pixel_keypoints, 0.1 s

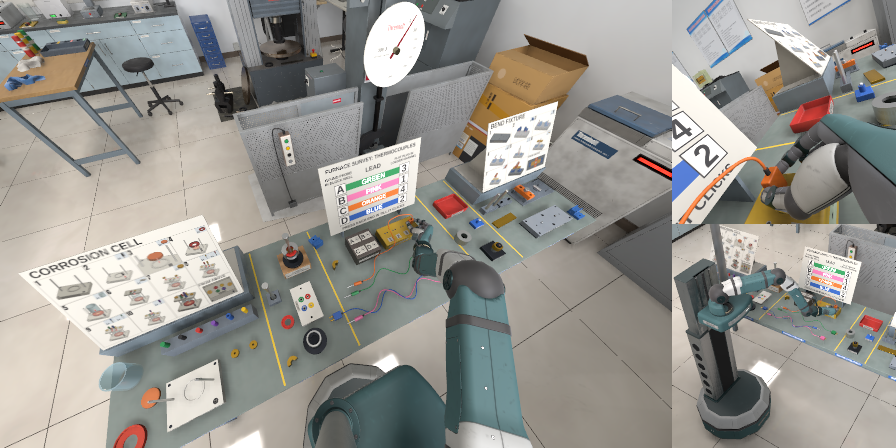R 328 -7 966, -39 -48 78, 91 -35 24, 10, tips 16 29 124, 16 64 125, 7 45 63. Base. Head 65 55. Camera 848, 0 -57 -82

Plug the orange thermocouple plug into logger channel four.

R595518500571499499578494502t501498500i501503500m500500500 B500500500
